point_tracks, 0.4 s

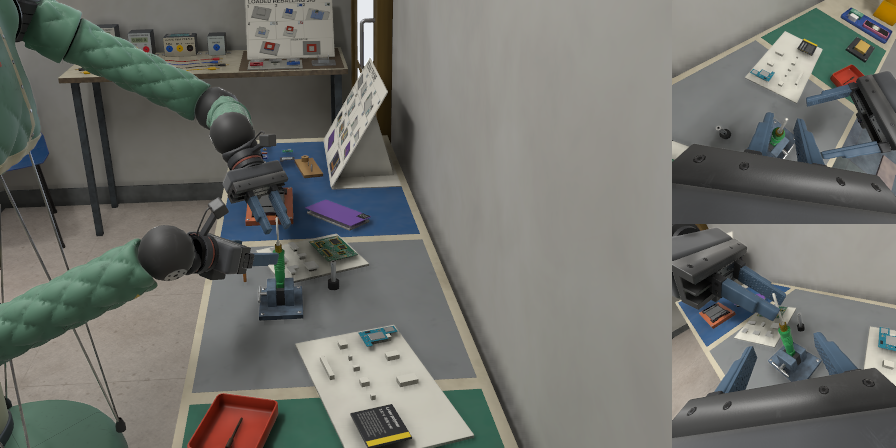R -150 51 1336, 57 2 82, 79 24 -56, 80. L -113 0 1375, 43 85 -31, -83 24 -50, 30. Base. Camera 743, -2 -91 -42
0: (205.2, 251.6, 1.237)
1: (232.6, 244.0, 1.364)
2: (273.0, 258.4, 1.308)
10: (249.4, 170.3, 1.412)
11: (263.2, 226.3, 1.362)
12: (286.4, 219.8, 1.387)
base: (0.000, 0.000, 0.000)

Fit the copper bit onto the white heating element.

0: (205.5, 251.8, 1.237)
1: (232.8, 244.2, 1.364)
2: (273.2, 258.6, 1.308)
10: (243.4, 156.7, 1.421)
11: (257.0, 211.9, 1.371)
12: (280.1, 205.7, 1.396)
